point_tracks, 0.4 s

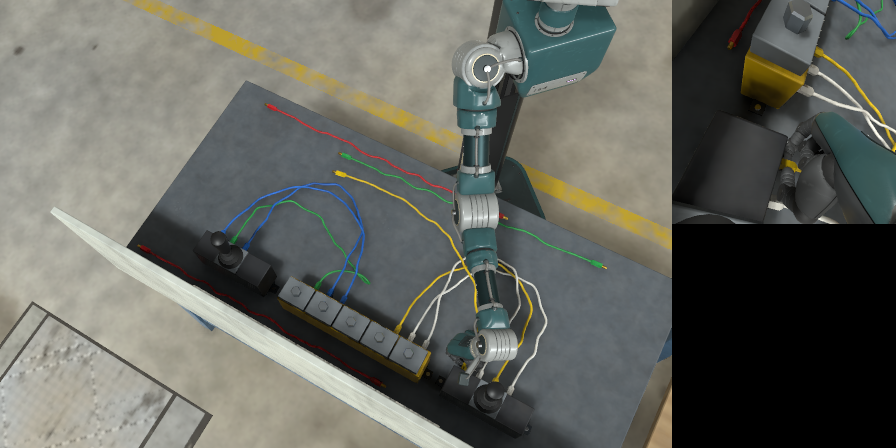R 324 357 1683, 27 64 72, -69 -40 61, 0, tips 12 36 105, 19 58 109, 7 45 62, -10 43 56, -22 42 51. Base. Camera 1760, -9 -38 -92
0: (458.4, 341.6, 1.596)
1: (468.1, 368.3, 1.677)
2: (461.6, 364.0, 1.689)
3: (0.012, 0.036, 0.105)
4: (0.019, 0.058, 0.109)
5: (0.007, 0.045, 0.062)
6: (-0.010, 0.043, 0.056)
7: (-0.022, 0.042, 0.051)
base: (0.000, 0.000, 0.000)

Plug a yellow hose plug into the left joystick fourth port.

0: (460.3, 336.1, 1.605)
1: (468.9, 366.7, 1.679)
2: (462.0, 363.1, 1.691)
3: (0.021, 0.057, 0.091)
4: (0.023, 0.035, 0.092)
6: (-0.010, 0.043, 0.055)
7: (-0.021, 0.041, 0.051)
base: (0.000, 0.000, -0.001)
